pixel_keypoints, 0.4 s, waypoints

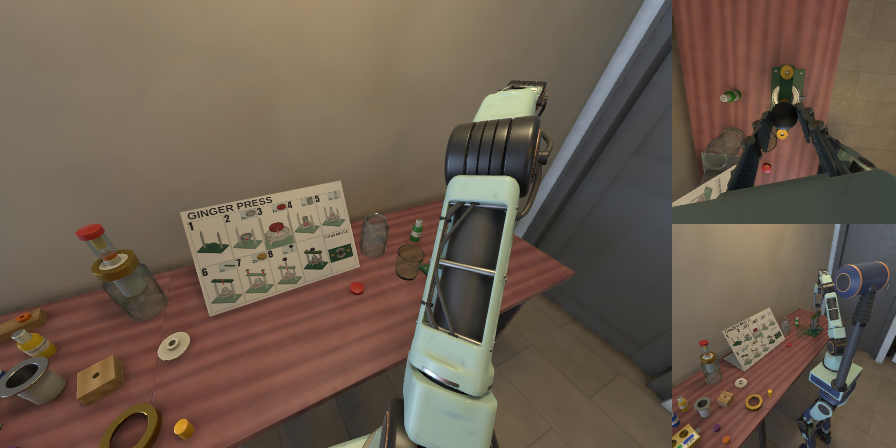R 420 -58 699, 9 75 66, 68 44 -59, 42. Base. Camera 1574, 0 -80 -60

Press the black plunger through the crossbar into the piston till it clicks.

R656417508633466502651477512
